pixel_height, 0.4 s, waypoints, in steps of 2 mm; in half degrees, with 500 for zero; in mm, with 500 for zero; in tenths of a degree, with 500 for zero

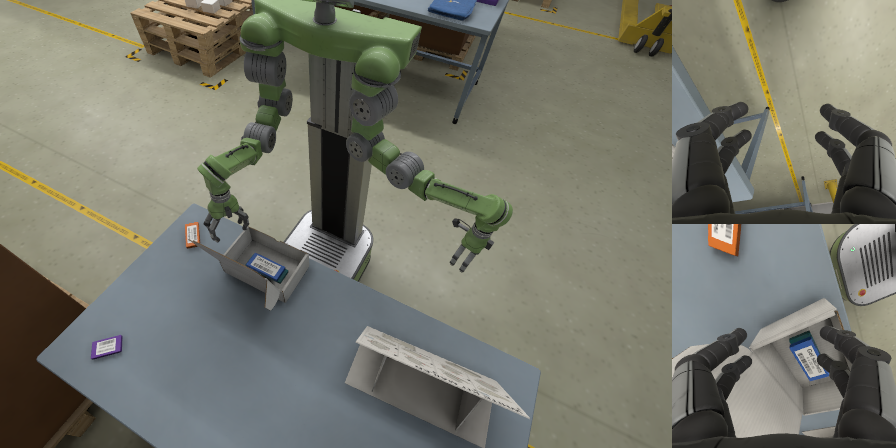R -341 1006 711, -3 99 -12, 81 10 58, 81, tips 19 -49 146, 18 48 147, -18 49 147, -18 -49 146. L 465 1035 633, 0 100 0, 69 0 73, 80, tips 19 48 147, 18 -48 147, -18 -48 147, -18 48 147. Base. Camera 1959, 2 80 59, 100 -2 0

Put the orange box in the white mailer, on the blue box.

R195228460502525500501t500500500i500500500m500500500r500500500 L465256462500500500499t500500500i500500500m500500500r500500500 B500500500
